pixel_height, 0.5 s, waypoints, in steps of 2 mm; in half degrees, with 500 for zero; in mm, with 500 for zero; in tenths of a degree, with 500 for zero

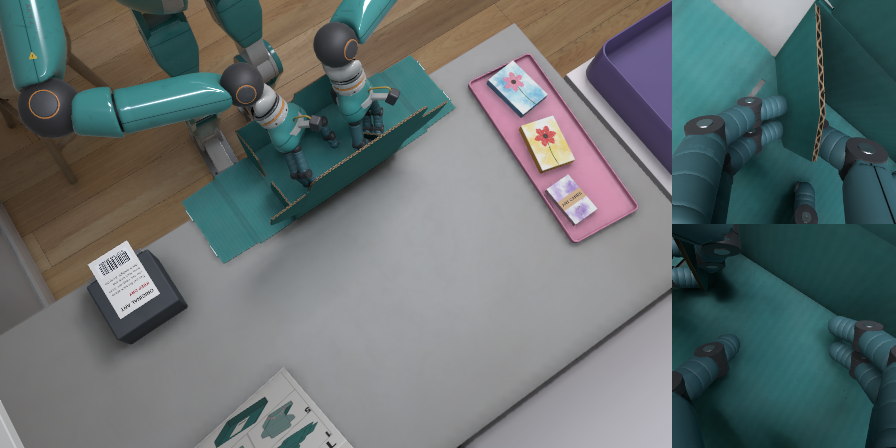R -6 1105 465, 59 77 -25, -30 -8 -95, 69, tips 0 -44 146, 12 41 146, -12 44 147. L 81 1101 507, 30 91 -30, -32 -20 -93, 0, tips 0 9 145, 12 -5 144, -12 -7 147. Base. Camera 1948, 1 96 29, 100 -1 0

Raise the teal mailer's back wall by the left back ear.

R296144461517535505498t500500499i500500500m500497499 L370140421501500501500t500477487i500512496m500521489 B500500500
